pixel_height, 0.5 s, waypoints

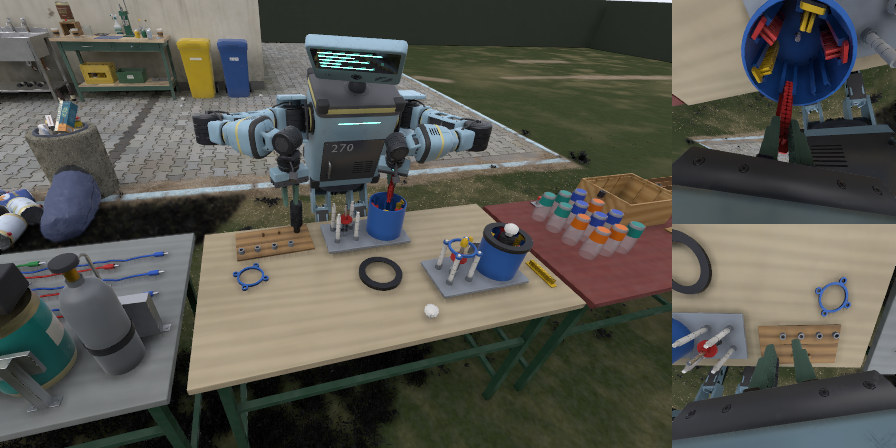R -124 562 877, 0 100 -1, -88 0 -48, 23. L 250 594 1105, 12 88 46, -96 0 27, 13. Base. Camera 833, 3 59 80, 100 -4 0

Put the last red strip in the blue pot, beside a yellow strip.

R290201270 L388198153500500500496 B500500500
